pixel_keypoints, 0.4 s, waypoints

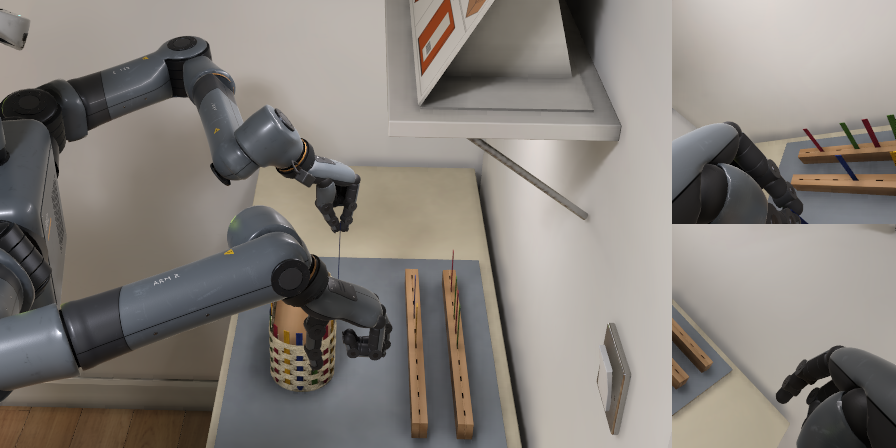R 18 166 1276, 0 84 54, 99 -9 14, 45, tips 17 5 123, 27 88 125, 6 44 74, -13 40 67. L 6 -2 1656, 8 85 53, -81 36 -47, 0, tips 16 -40 123, 24 -50 125, 6 -45 64, -14 -42 57. Base. Camera 1134, 0 -84 -54

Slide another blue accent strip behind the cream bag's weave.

R514579500490699500536691500t500500500i500500500m500500500r500500500 L493447519494542518503535518t504491497i499509496m500500500r500500500 B500500500
